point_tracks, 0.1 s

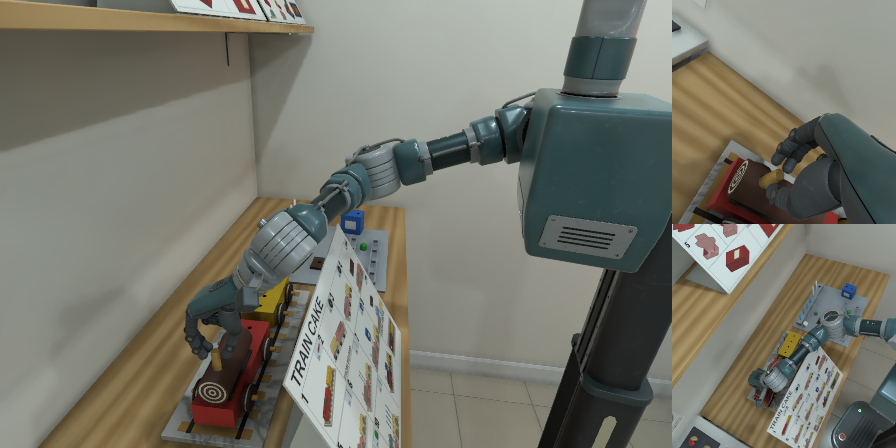R -191 199 644, -7 91 42, -99 -12 10, 18, tips 15 30 125, 24 64 126, 7 63 125, -9 41 66, -21 39 59. Base. Camera 615, 3 -90 -43
0: (210.1, 284.7, 0.594)
1: (226.3, 350.0, 0.642)
2: (203.3, 346.5, 0.646)
3: (0.015, 0.030, 0.125)
4: (0.024, 0.064, 0.126)
5: (0.007, 0.063, 0.125)
6: (-0.009, 0.041, 0.066)
7: (-0.021, 0.039, 0.059)
base: (0.000, 0.000, 0.000)

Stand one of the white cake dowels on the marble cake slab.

0: (212.9, 267.7, 0.600)
1: (223.9, 332.9, 0.649)
2: (210.8, 331.0, 0.651)
3: (0.016, 0.044, 0.121)
4: (0.023, 0.057, 0.124)
5: (0.006, 0.057, 0.123)
6: (-0.010, 0.041, 0.064)
7: (-0.021, 0.039, 0.057)
